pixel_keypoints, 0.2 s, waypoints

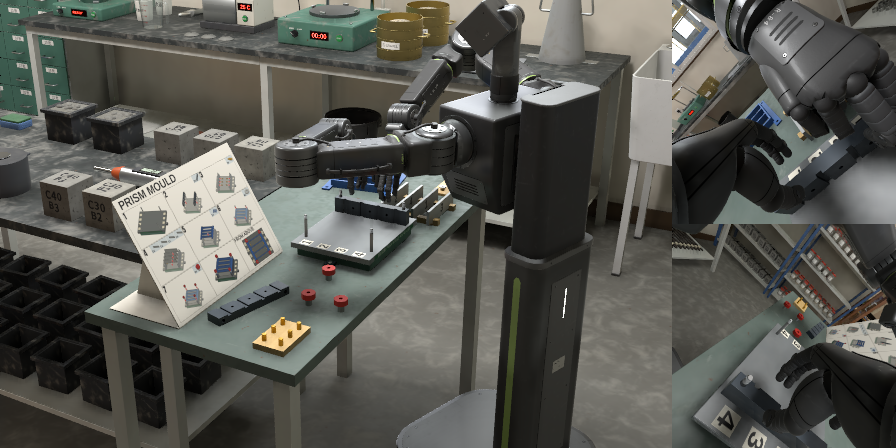R 137 -74 2364, -1 91 41, -48 36 -80, 34, tips 13 15 105, 20 62 106, 6 62 105, -8 34 56, -18 33 50. L 52 -94 2408, -1 91 41, -48 36 -80, 34, tips 13 -16 104, 19 -63 105, 5 -62 105, -9 -34 55, -18 -32 50. Base. Camera 1815, -1 -91 -41

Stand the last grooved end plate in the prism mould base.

R554378497558441497548450497t499500500i500500500m501501500r500500500l500500500 L520369497513440496525428498t500500500i499499500m500500500r500500500l500500500 B500500500
